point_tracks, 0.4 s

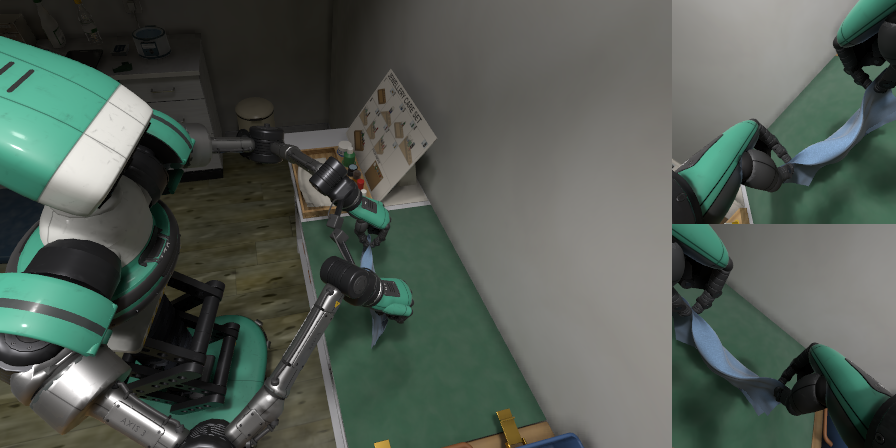R 103 181 746, -4 64 76, 97 -17 19, 0, tips 16 39 123, 16 54 124, 6 45 63, -10 43 56, -22 42 51. L 83 46 858, -2 65 76, -100 -5 1, 0, tips 15 -39 123, 17 -53 124, 6 -45 62, -10 -43 56, -22 -42 51. Base. Camera 863, 5 -65 -76
0: (393.2, 279.3, 0.654)
1: (379.2, 310.0, 0.744)
2: (388.2, 308.0, 0.748)
3: (0.016, 0.039, 0.123)
4: (0.016, 0.054, 0.124)
5: (0.006, 0.045, 0.063)
6: (-0.010, 0.043, 0.056)
7: (-0.022, 0.042, 0.051)
10: (374.7, 208.2, 0.767)
11: (365.2, 241.8, 0.858)
12: (373.4, 242.2, 0.858)
13: (0.015, -0.039, 0.123)
14: (0.017, -0.053, 0.124)
15: (0.006, -0.045, 0.062)
16: (-0.010, -0.043, 0.056)
17: (-0.022, -0.042, 0.051)
base: (0.000, 0.000, 0.000)

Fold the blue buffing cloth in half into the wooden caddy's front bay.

0: (392.7, 239.0, 0.711)
1: (380.1, 271.9, 0.801)
2: (388.6, 270.8, 0.804)
3: (0.016, 0.049, 0.120)
4: (0.018, 0.046, 0.121)
5: (0.006, 0.046, 0.064)
10: (382.3, 179.5, 0.825)
11: (372.6, 213.6, 0.916)
12: (380.3, 214.4, 0.915)
13: (0.016, -0.049, 0.120)
14: (0.018, -0.043, 0.121)
17: (-0.021, -0.041, 0.052)
